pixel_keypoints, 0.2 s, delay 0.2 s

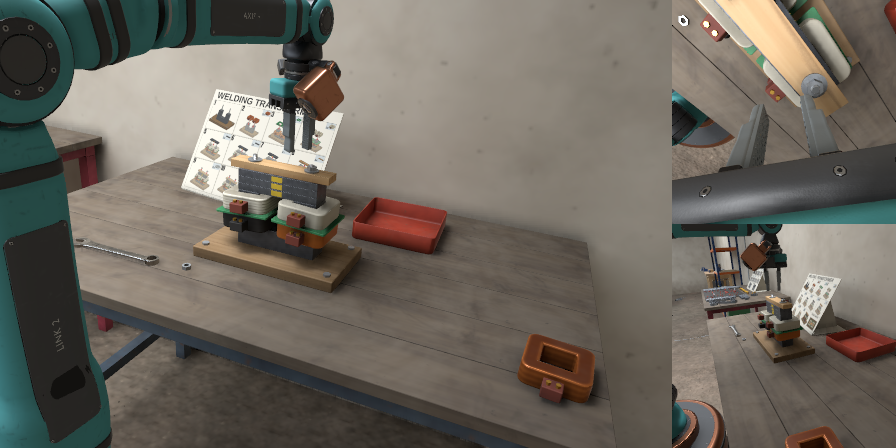R -72 -153 991, -8 92 39, 75 -20 63, 32. Camera 520, 8 -92 -39

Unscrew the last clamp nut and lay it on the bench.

R481282516467378517488374514
